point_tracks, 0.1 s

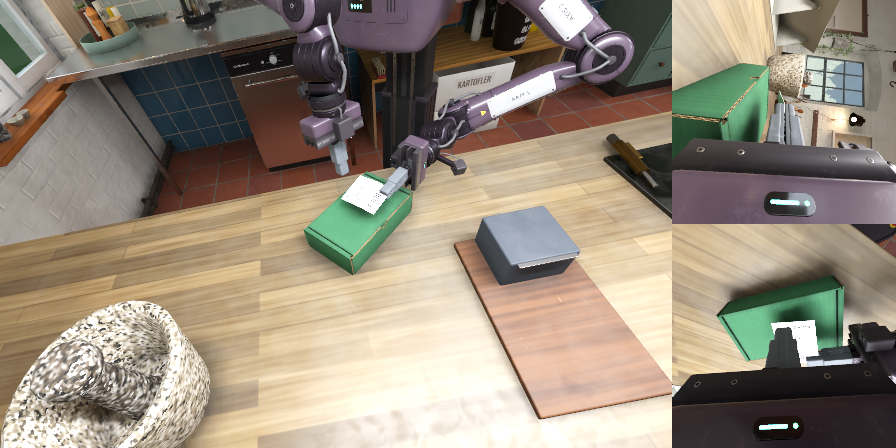R 12 -116 646, 20 75 63, 78 -51 37, 0. L 105 -68 644, -64 67 -37, -15 -59 -79, 0. Base. Camera 566, -13 -63 -76
0: (328.6, 110.5, 0.570)
1: (337.0, 169.2, 0.642)
2: (344.4, 164.8, 0.649)
10: (417.2, 156.2, 0.688)
11: (385.5, 187.1, 0.636)
12: (385.7, 193.6, 0.651)
base: (0.000, 0.000, 0.000)

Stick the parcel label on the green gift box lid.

0: (335.0, 120.3, 0.575)
1: (342.7, 177.4, 0.647)
2: (350.0, 173.0, 0.654)
10: (415.4, 157.7, 0.695)
11: (384.4, 188.5, 0.641)
12: (384.6, 194.9, 0.657)
